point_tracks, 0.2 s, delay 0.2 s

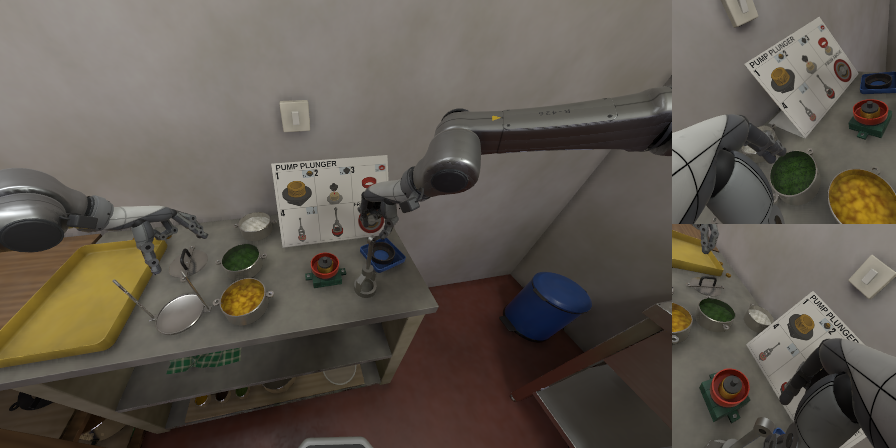R 92 10 538, -3 75 66, -65 -52 55, 21, tips 14 25 134, 16 76 135, 7 47 80, -11 43 72. L -361 60 520, 23 79 56, -34 61 -72, 102, tips 9 8 133, 25 -110 136, 7 -111 135, -11 -43 71. Base. Camera 605, 0 -76 -65
0: (381.4, 183.9, 0.459)
1: (379.5, 231.5, 0.527)
2: (366.9, 222.6, 0.549)
3: (0.014, 0.025, 0.134)
4: (0.016, 0.076, 0.135)
5: (0.007, 0.047, 0.080)
6: (-0.011, 0.043, 0.072)
10: (142.8, 205.6, 0.453)
11: (155.3, 268.7, 0.476)
12: (200.0, 232.1, 0.564)
13: (0.009, 0.008, 0.133)
14: (0.025, -0.110, 0.136)
15: (0.007, -0.111, 0.135)
16: (-0.011, -0.043, 0.071)
base: (0.000, 0.000, 0.000)

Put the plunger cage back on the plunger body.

0: (379.5, 194.3, 0.475)
1: (376.7, 238.3, 0.546)
2: (366.9, 231.2, 0.563)
3: (0.015, 0.031, 0.134)
4: (0.016, 0.072, 0.135)
5: (0.007, 0.047, 0.081)
10: (142.7, 205.6, 0.453)
11: (155.2, 268.8, 0.476)
12: (200.0, 232.2, 0.564)
13: (0.009, 0.008, 0.134)
